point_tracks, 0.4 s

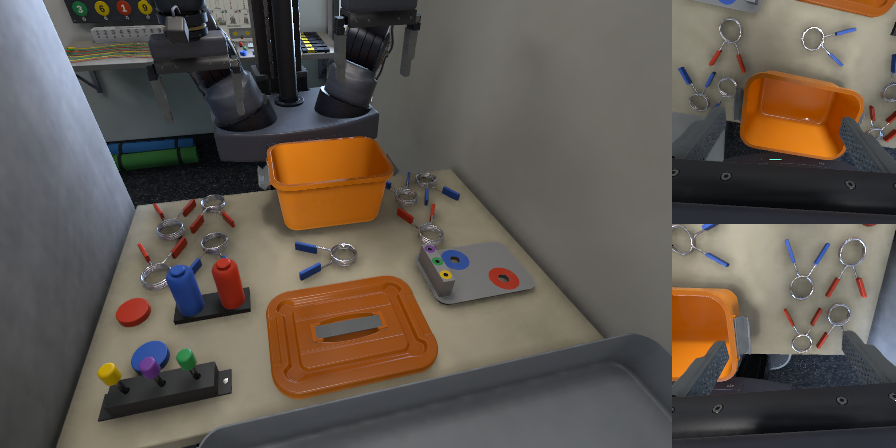R -230 -198 620, -1 77 64, -95 20 -25, 110. L 65 -263 610, -1 77 64, -95 20 -25, 110. Base. Camera 557, 1 -77 -64
0: (186.1, 34.3, 0.543)
1: (241.5, 105.9, 0.636)
2: (164.3, 114.7, 0.604)
10: (379.1, -13.0, 0.532)
11: (337.1, 73.7, 0.593)
12: (406.6, 66.9, 0.626)
base: (0.000, 0.000, 0.000)

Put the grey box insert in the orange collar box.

0: (186.2, 33.8, 0.543)
1: (241.6, 105.5, 0.637)
2: (164.5, 114.2, 0.604)
10: (388.5, 13.9, 0.541)
11: (348.9, 98.8, 0.594)
12: (410.9, 86.8, 0.642)
